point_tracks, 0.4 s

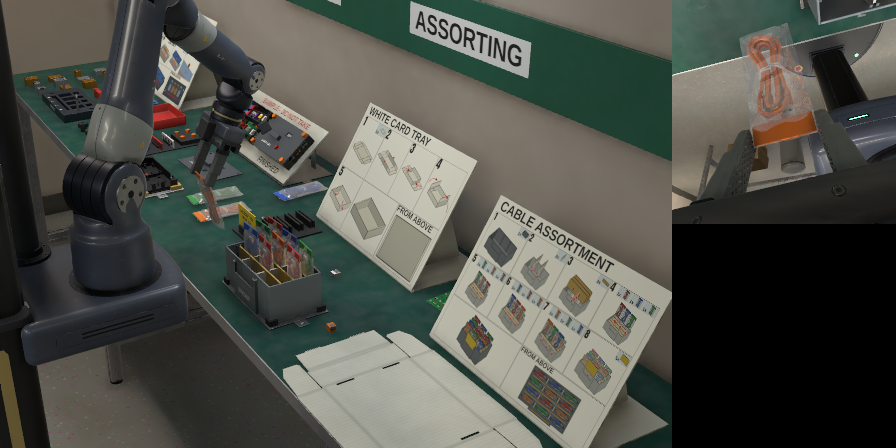R -272 -101 1962, -39 89 22, 54 41 -73, 55. Base. Camera 1000, 0 -90 -44
0: (223.6, 120.1, 1.936)
1: (194.2, 167.0, 1.989)
2: (210.4, 180.9, 1.934)
base: (0.000, 0.000, 0.000)

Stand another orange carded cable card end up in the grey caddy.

0: (244.5, 129.1, 1.855)
1: (207.1, 176.0, 1.896)
2: (222.8, 189.6, 1.842)
